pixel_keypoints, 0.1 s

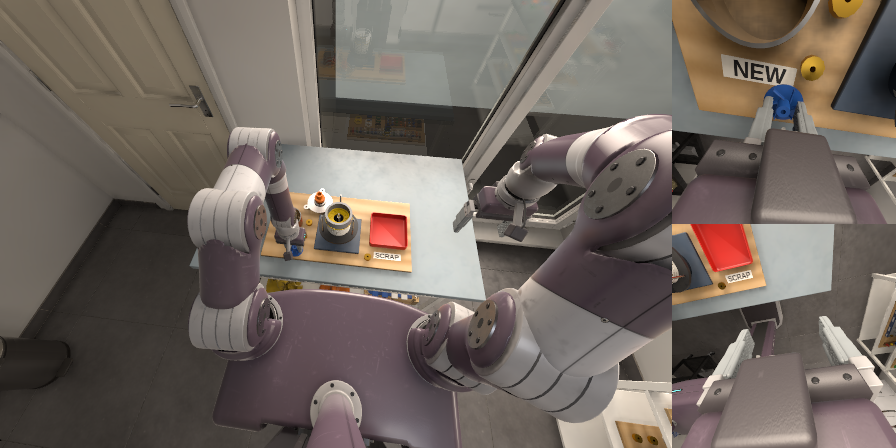R 340 8 591, 0 50 87, 99 10 -6, 94. L -152 87 925, 0 49 87, 99 11 -6, 32. Base. Head 7 60. Camera 881, 0 -49 -87

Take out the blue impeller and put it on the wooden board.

R672459500 L452505472464530475450527475 B500500500
